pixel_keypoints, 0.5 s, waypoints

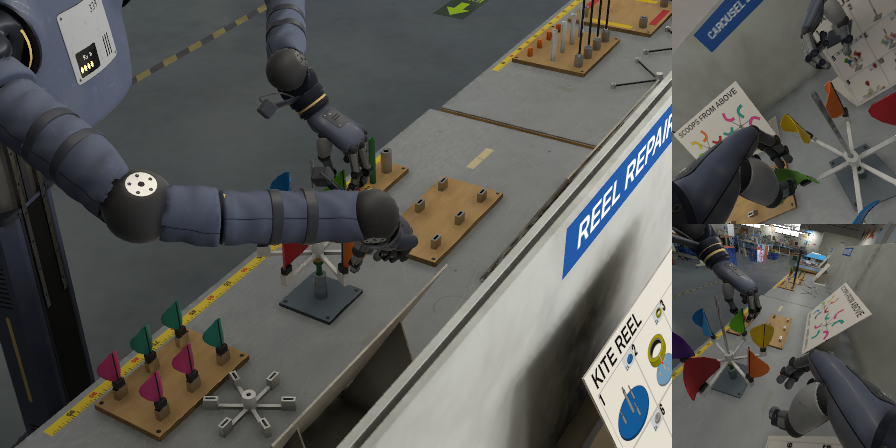R 46 53 1605, -29 62 73, 62 -46 64, 33, tips 15 23 124, 24 70 125, 6 70 125, -10 40 66, -21 39 59. L 14 -73 1821, 8 85 52, -87 -20 45, 19, tips 15 -30 124, 24 -64 125, 6 -64 126, -10 -40 65, -22 -40 59. Base. Camera 1139, -5 -83 -55

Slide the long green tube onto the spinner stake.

R554477500517562499538536501t500500500i500500500m500500500r500500501l500500500 L503298503498386505519395501t500503500i500497500m500497499r500500500l500500500 B500500500
